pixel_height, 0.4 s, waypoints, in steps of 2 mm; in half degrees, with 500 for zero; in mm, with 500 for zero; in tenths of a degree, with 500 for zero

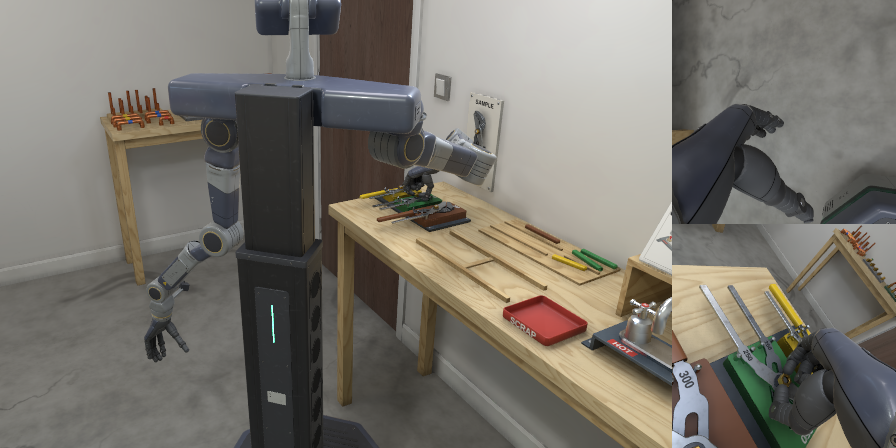R 268 717 1807, -3 100 1, -84 -3 53, 5, tips 18 32 106, 18 61 108, 7 44 74, -10 40 66, -22 39 60. L -504 1116 1507, 42 88 -22, 79 -48 -39, 96, tips 15 12 123, 21 -106 124, 4 -106 125, -13 -107 122, -28 -104 102. Base. Camera 1612, 0 41 91, 100 0 0

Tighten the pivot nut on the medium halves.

R415196447501469500497t500502498i500495498m500500498r500500498l501501498 L173351248500500500500 B500500500
